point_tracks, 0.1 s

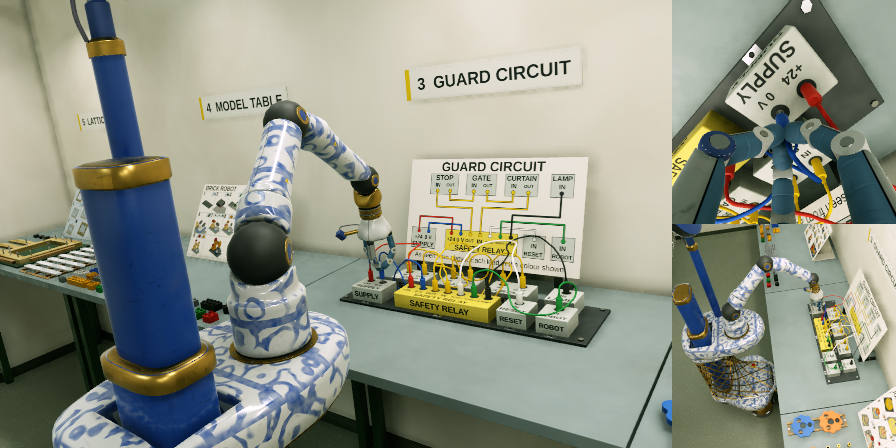R 121 113 1523, 19 91 38, 37 -42 83, 2, tips 0 -8 145, 8 3 145, -9 4 145. Base. Camera 1322, -12 -96 -24
0: (372.0, 224.8, 1.477)
1: (377.9, 266.3, 1.514)
2: (380.3, 262.4, 1.532)
3: (0.000, -0.008, 0.145)
4: (0.008, 0.003, 0.145)
5: (-0.009, 0.004, 0.145)
base: (0.000, 0.000, 0.000)

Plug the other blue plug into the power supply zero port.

0: (372.6, 230.3, 1.480)
1: (378.5, 271.6, 1.517)
2: (380.8, 267.9, 1.534)
3: (0.000, -0.006, 0.144)
4: (0.004, 0.002, 0.143)
5: (-0.004, 0.003, 0.143)
